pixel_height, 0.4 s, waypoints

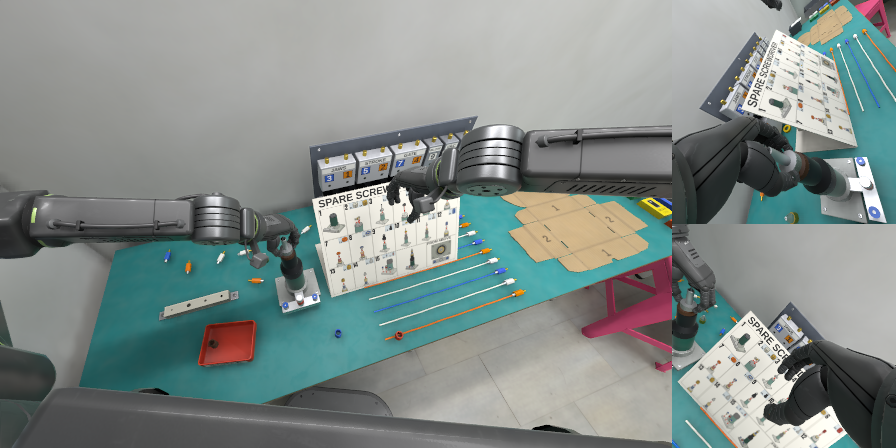R 131 368 324, 0 100 0, -44 0 90, 40, tips 12 13 105, 20 66 105, 5 65 105, -8 34 56, -18 33 50. L -116 481 303, -1 100 -2, -63 -3 -77, 21, tips 13 -24 104, 21 -58 105, 6 -57 105, -8 -34 48, -18 -35 43. Base. Head 4 52. Camera 699, 0 79 61, 100 0 0

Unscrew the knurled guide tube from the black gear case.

R402208332500500499499t500500500i500500500m500500500r500500499l500500499 L286247220500414498485t501490497i498508499m500507498r499499499l500501500 B500500500
